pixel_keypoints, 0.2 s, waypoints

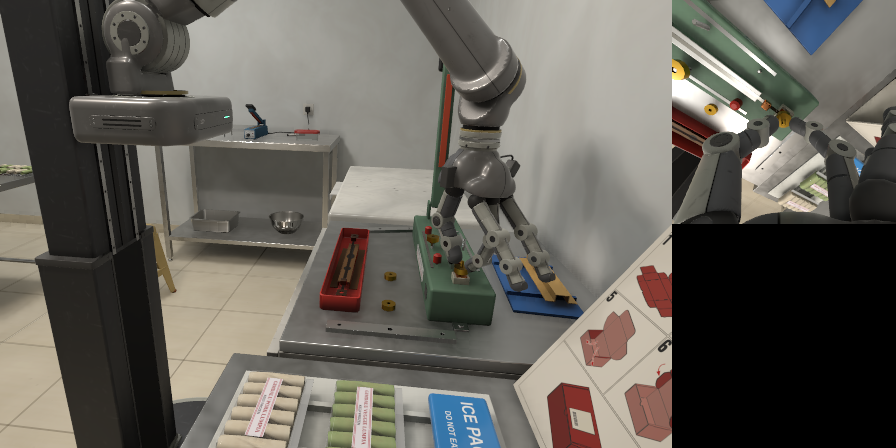R 210 52 683, -3 95 31, 50 28 -82, 13, tips 0 -19 176, 30 124 157, 0 17 178, -30 124 157. Base. Camera 366, 3 -95 -32

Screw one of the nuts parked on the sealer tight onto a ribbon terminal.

R635443502617544502636554501t500500500i500500500m500500500r500500500
